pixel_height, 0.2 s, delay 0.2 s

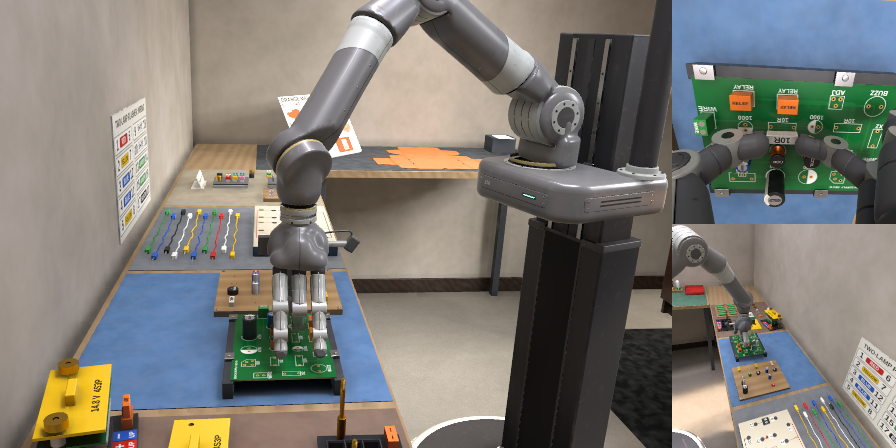R -51 469 983, 0 100 -3, 11 -3 -99, 24, tips 0 -26 158, 30 111 168, 0 21 160, -30 111 167. Base. Camera 518, 1 29 96, 100 -3 0

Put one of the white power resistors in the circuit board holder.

R295326039500500500485t500502499i500506495m500497499r500500500 B500500500
